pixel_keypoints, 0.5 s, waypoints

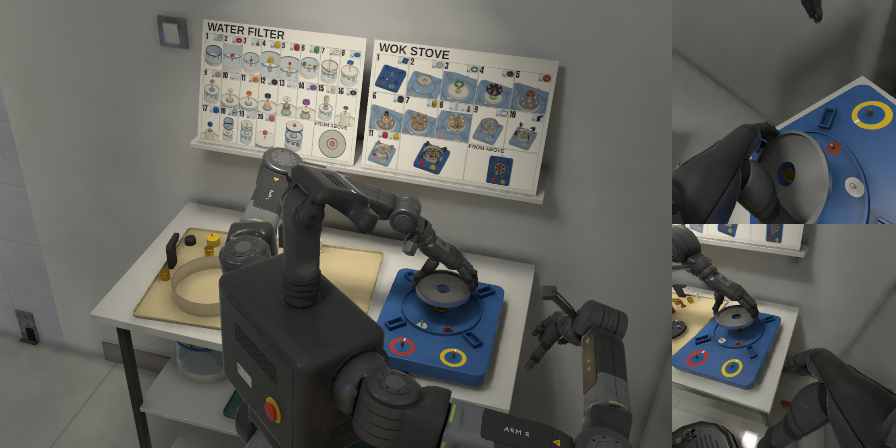R 406 255 1615, -50 67 56, 36 -42 83, 96, tips 15 -12 123, 21 106 124, 4 106 125, -13 107 122, -28 104 102. L 259 155 1905, -1 83 56, -99 -9 11, 96, tips 15 24 116, 21 -118 117, 4 -117 120, -13 -113 118, -28 -108 100. Base. Camera 1309, 0 -83 -56

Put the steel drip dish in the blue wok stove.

R735631500 L610536502582593502630600502t498498501i499506502m500507501r500502501 B500500500
